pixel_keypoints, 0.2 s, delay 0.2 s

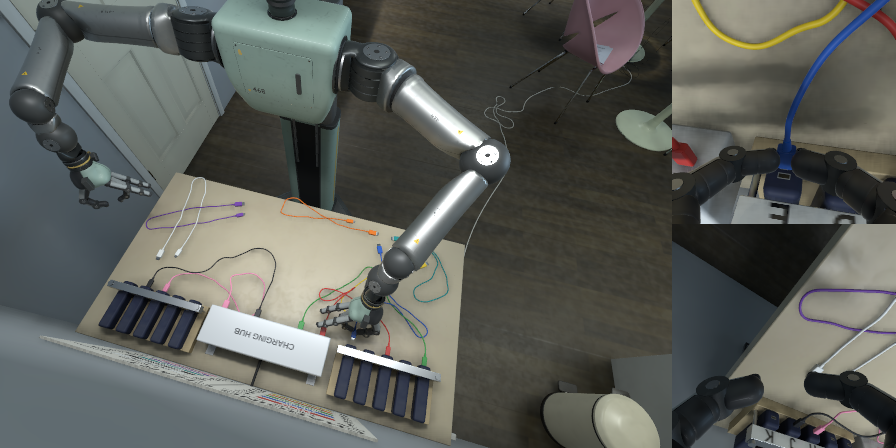R -671 -63 932, 6 65 76, 90 -36 24, 26, tips 0 -23 129, 23 101 130, 0 21 130, -23 103 129. L 52 310 885, -26 75 61, 94 33 0, 7, tips 0 14 130, 23 -103 128, 0 -10 131, -23 -102 130. Base. Camera 966, 5 -46 -89

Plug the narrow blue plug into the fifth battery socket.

R253422500274471501286465499t500500500i500502499m500500500r500500500 L529631494518668494513664494t500489493i500500500m500515490r500498498 B500500500
